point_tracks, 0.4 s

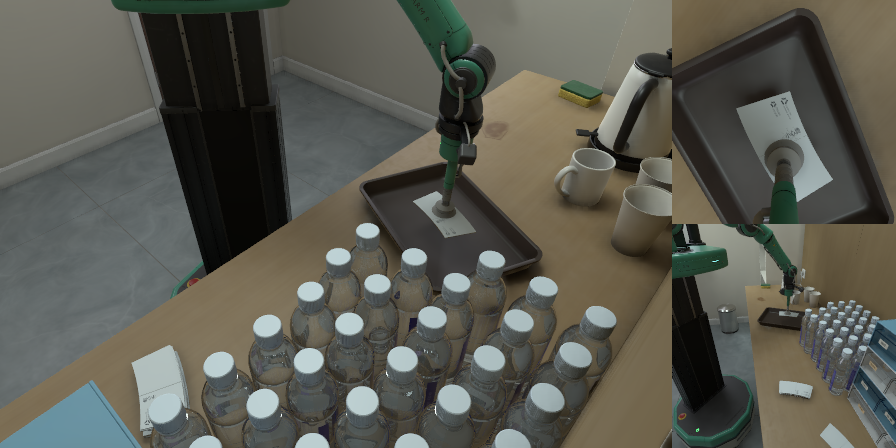R 201 -21 908, 1 75 66, -100 2 -1, 0. Camera 652, -2 -75 -66
0: (452.6, 157.4, 0.828)
1: (448.3, 211.4, 0.908)
2: (437.5, 211.6, 0.908)

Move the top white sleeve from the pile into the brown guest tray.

0: (455.9, 160.5, 0.837)
1: (452.1, 213.8, 0.916)
2: (441.5, 214.1, 0.916)
